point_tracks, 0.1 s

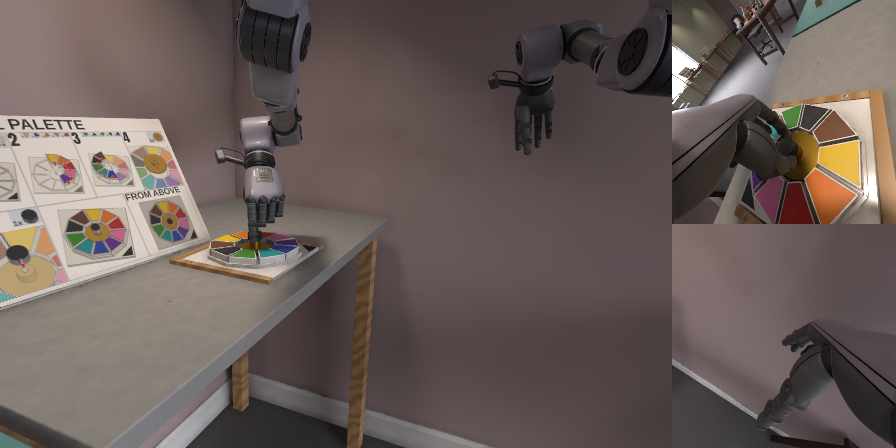R 430 -174 921, 12 97 23, 33 -26 91, 96, tips 15 -12 123, 26 105 124, 5 106 125, -16 106 122, -40 102 103. L -165 20 835, -5 97 25, -28 -25 92, 10, tips 15 -29 124, 22 -64 125, 5 -44 63, -12 -43 56, -28 -40 51. Base. Camera 286, 5 -97 -25
0: (523.7, 91.4, 0.893)
1: (526.8, 148.8, 0.869)
2: (522.2, 144.3, 0.974)
3: (0.015, -0.012, 0.123)
4: (0.026, 0.105, 0.124)
5: (0.005, 0.106, 0.125)
6: (-0.016, 0.106, 0.122)
7: (-0.040, 0.102, 0.103)
10: (254.4, 174.7, 0.805)
11: (253.9, 230.8, 0.849)
12: (255.3, 234.9, 0.821)
13: (0.015, -0.029, 0.124)
14: (0.022, -0.064, 0.125)
15: (0.005, -0.044, 0.063)
16: (-0.012, -0.043, 0.056)
17: (-0.028, -0.040, 0.051)
base: (0.000, 0.000, 0.000)

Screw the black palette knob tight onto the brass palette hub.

0: (523.9, 91.3, 0.893)
1: (527.1, 148.7, 0.869)
2: (522.4, 144.2, 0.974)
10: (255.5, 174.6, 0.806)
11: (253.7, 230.7, 0.849)
12: (257.7, 234.7, 0.822)
13: (0.015, -0.028, 0.124)
14: (0.022, -0.065, 0.125)
15: (0.005, -0.045, 0.063)
17: (-0.028, -0.039, 0.051)
